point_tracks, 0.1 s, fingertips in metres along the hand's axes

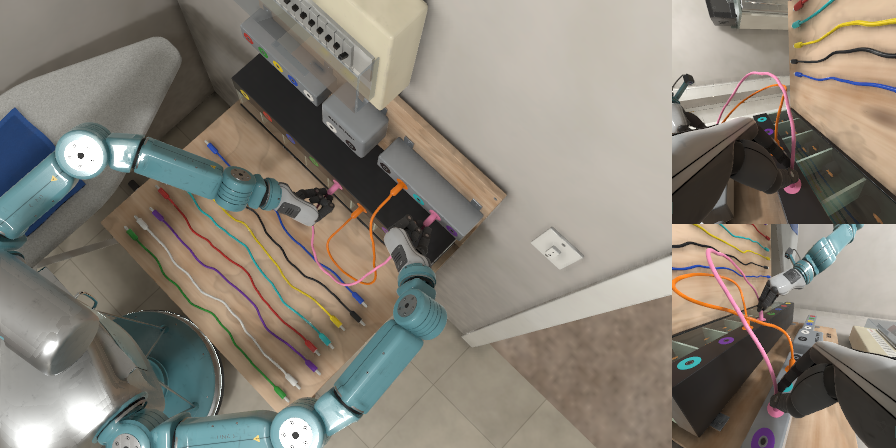R 164 9 1252, 55 -40 73, -72 -68 16, 0, tips 15 38 125, 16 57 125, 7 44 70. L -24 -61 1409, 55 -40 73, -68 -72 12, 0, tips 15 -38 124, 16 -57 126, 7 -44 71. Base. Camera 1486, 0 -24 -97
0: (390.4, 255.4, 1.164)
1: (424.9, 231.4, 1.250)
2: (417.2, 224.2, 1.253)
3 thumb: (0.015, 0.038, 0.125)
4 index: (0.016, 0.057, 0.125)
5 middle: (0.007, 0.044, 0.070)
10: (290.2, 216.4, 1.321)
11: (320.8, 191.4, 1.411)
12: (327.1, 198.1, 1.408)
13 thumb: (0.015, -0.038, 0.124)
14 index: (0.016, -0.057, 0.126)
15 middle: (0.007, -0.044, 0.071)
base: (0.000, 0.000, 0.000)

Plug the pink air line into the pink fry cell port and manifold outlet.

0: (389.5, 256.8, 1.160)
1: (425.7, 234.0, 1.246)
2: (414.8, 223.9, 1.250)
3 thumb: (0.015, 0.030, 0.125)
4 index: (0.015, 0.064, 0.125)
5 middle: (0.006, 0.044, 0.073)
10: (288.6, 217.6, 1.319)
11: (318.1, 191.2, 1.408)
12: (326.9, 200.5, 1.405)
13 thumb: (0.015, -0.030, 0.124)
14 index: (0.015, -0.063, 0.125)
15 middle: (0.007, -0.044, 0.073)
